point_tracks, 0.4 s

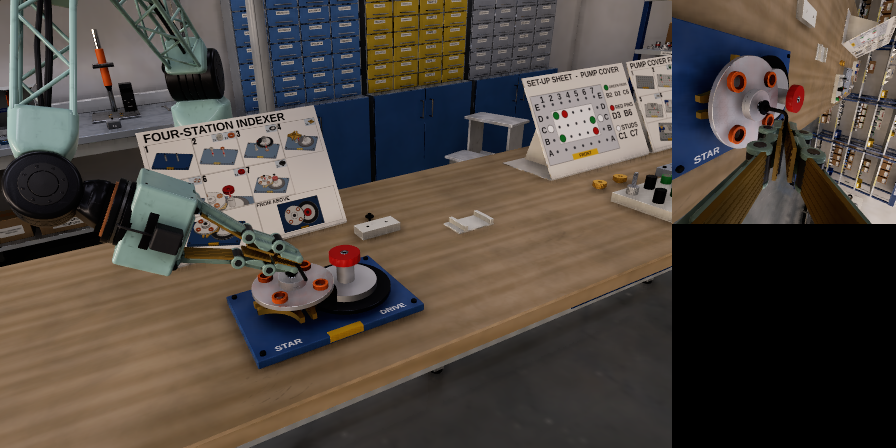R -79 54 740, 85 28 44, 41 -88 -23, 4. Camera 494, -6 -90 -43
0: (211.4, 236.6, 0.687)
1: (282.0, 263.7, 0.743)
2: (287.9, 250.4, 0.737)

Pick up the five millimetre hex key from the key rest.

0: (207.2, 229.4, 0.706)
1: (278.0, 261.8, 0.743)
2: (283.1, 251.6, 0.737)
